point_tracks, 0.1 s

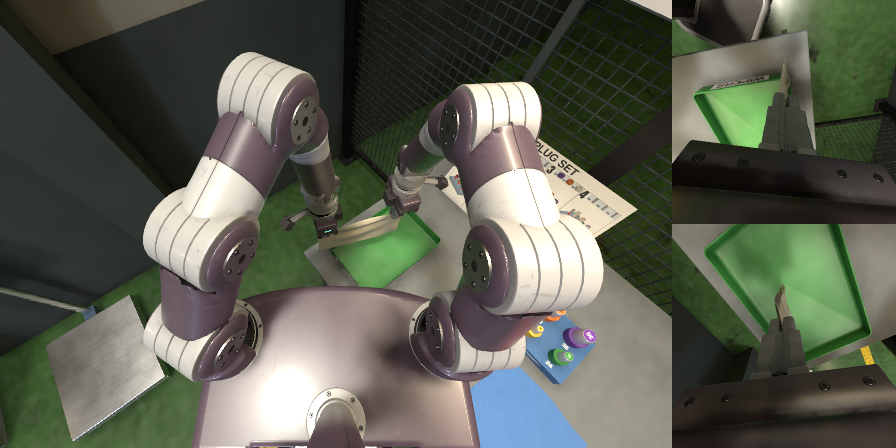R 165 -31 819, 0 45 89, 29 85 -43, 3. L -32 22 792, 0 44 90, -28 -86 42, 3. Base. Head 0 63. Camera 896, 0 -45 -89
0: (403.9, 187.4, 0.711)
1: (393.2, 208.2, 0.823)
2: (396.3, 215.1, 0.814)
10: (321.4, 209.6, 0.684)
11: (322.0, 227.5, 0.797)
12: (324.2, 234.8, 0.788)
base: (0.000, 0.000, 0.000)
head: (0.000, 1.101)

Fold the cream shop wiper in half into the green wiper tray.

0: (413.6, 187.6, 0.711)
1: (401.5, 208.1, 0.824)
2: (405.4, 215.1, 0.814)
10: (334.0, 215.1, 0.679)
11: (332.8, 232.5, 0.791)
12: (335.9, 240.1, 0.782)
